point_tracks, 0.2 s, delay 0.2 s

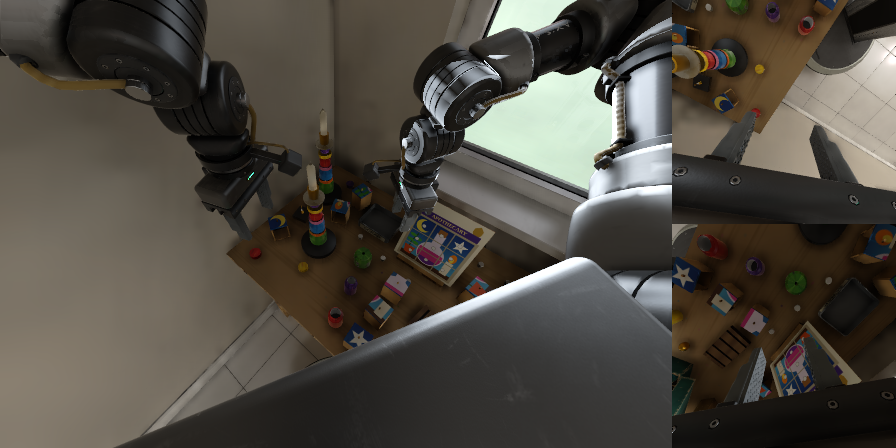R 147 -16 551, -1 58 81, -17 -80 57, 45. L -142 -12 430, 0 58 81, -35 76 -54, 63. Base. Head -20 54. Camera 722, 0 -58 -81
0: (414.3, 177.1, 0.453)
1: (404.8, 227.7, 0.532)
2: (395.5, 205.3, 0.569)
10: (231.4, 163.3, 0.332)
11: (241.9, 234.7, 0.407)
12: (266.8, 199.5, 0.452)
base: (0.000, 0.000, 0.000)
head: (-0.352, 0.949)

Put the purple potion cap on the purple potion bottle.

0: (414.8, 177.1, 0.453)
1: (405.2, 227.7, 0.532)
2: (395.8, 205.3, 0.570)
10: (232.2, 163.3, 0.332)
11: (242.5, 234.7, 0.407)
12: (267.3, 199.5, 0.452)
base: (0.000, 0.000, 0.114)
head: (-0.350, 0.949)
